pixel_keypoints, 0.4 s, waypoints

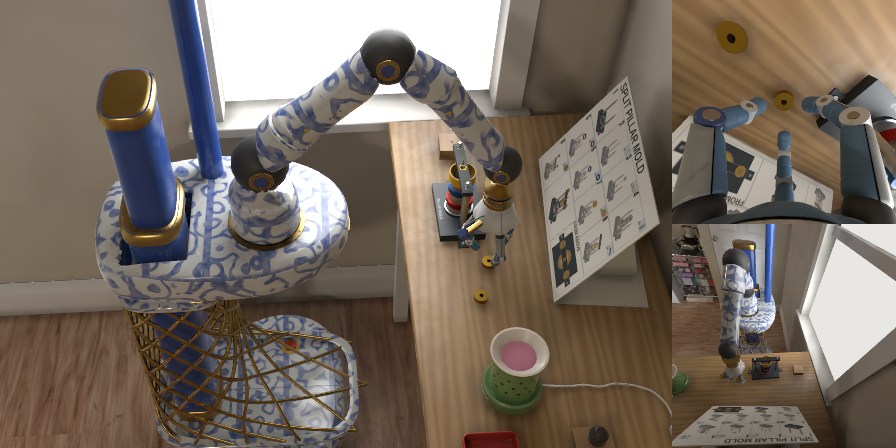R 327 52 1915, 4 66 75, -14 -74 65, 47, tips 0 -31 146, 28 16 146, -27 16 147. Base. Camera 1537, -2 -66 -75

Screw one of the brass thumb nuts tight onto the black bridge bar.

R657496515654567516648536512t500505500i496498500m504497500 B500500500
